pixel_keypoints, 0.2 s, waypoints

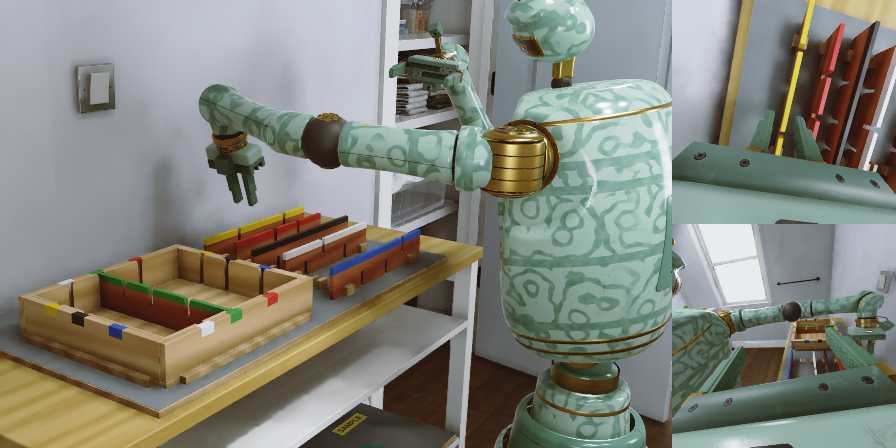R 176 -307 1804, -41 30 -86, -91 -23 35, 110. L -188 -54 1779, 15 84 51, 84 17 -52, 28. Base. Camera 556, 3 -96 -27

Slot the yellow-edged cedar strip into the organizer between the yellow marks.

R600267500 L399389502 B500500500
